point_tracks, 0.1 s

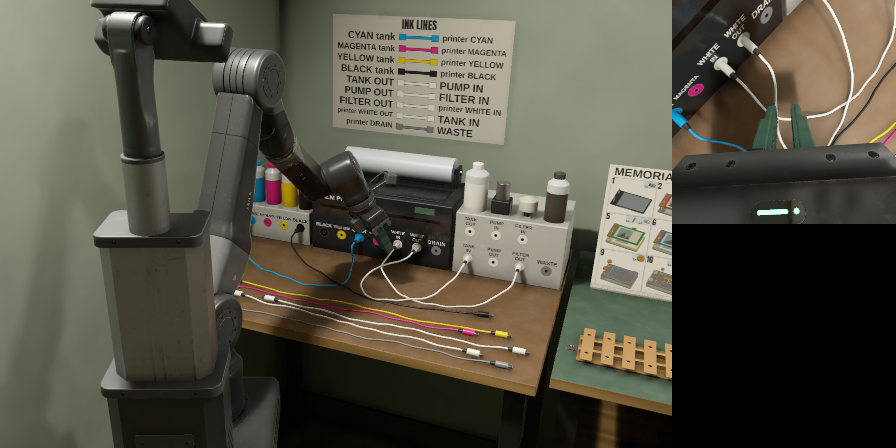R 116 49 1593, 45 73 52, 42 34 -84, 15. Camera 737, 0 -93 -37
0: (362.6, 206.0, 1.531)
1: (380.7, 241.2, 1.608)
2: (387.9, 246.7, 1.578)

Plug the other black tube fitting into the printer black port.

0: (380.8, 210.4, 1.506)
1: (401.3, 247.1, 1.576)
2: (407.1, 253.1, 1.544)
